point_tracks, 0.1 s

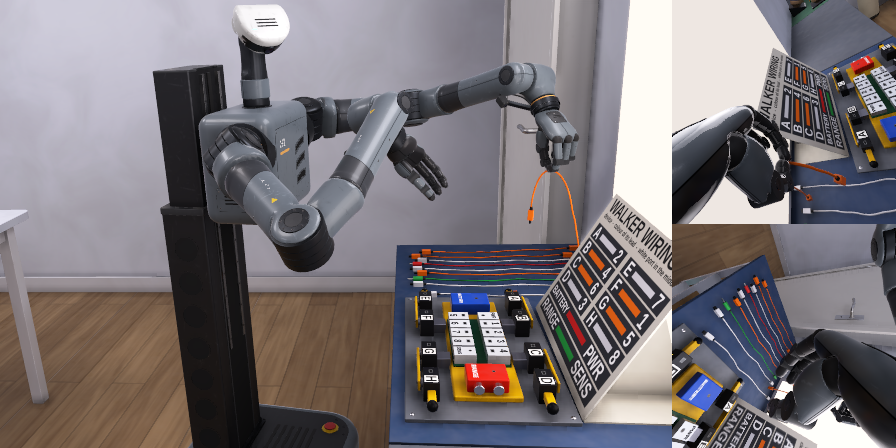R 203 -67 1353, 62 78 -9, 28 -11 95, 30, tips 17 23 123, 26 70 125, 6 70 124, -15 71 121. L 483 -117 1408, 4 96 29, -29 -26 92, 0, tips 17 -39 108, 24 -50 109, 6 -45 64, -14 -42 56. Base. Camera 623, -5 -95 -30
0: (394.6, 148.7, 1.363)
1: (428.1, 192.4, 1.329)
2: (431.1, 190.9, 1.376)
3: (0.017, 0.023, 0.123)
4: (0.026, 0.070, 0.125)
5: (0.006, 0.070, 0.124)
6: (-0.015, 0.071, 0.121)
10: (554.0, 116.6, 1.374)
11: (548.2, 169.7, 1.418)
12: (553.6, 171.4, 1.399)
13: (0.017, -0.039, 0.108)
14: (0.024, -0.050, 0.109)
15: (0.006, -0.045, 0.064)
16: (-0.014, -0.042, 0.056)
base: (0.000, 0.000, 0.000)

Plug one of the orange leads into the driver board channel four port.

0: (399.0, 148.5, 1.372)
1: (432.4, 192.2, 1.339)
2: (435.2, 190.4, 1.386)
10: (550.5, 97.1, 1.358)
11: (544.9, 151.4, 1.402)
12: (550.4, 152.8, 1.383)
13: (0.019, -0.050, 0.101)
14: (0.023, -0.040, 0.102)
16: (-0.013, -0.042, 0.057)
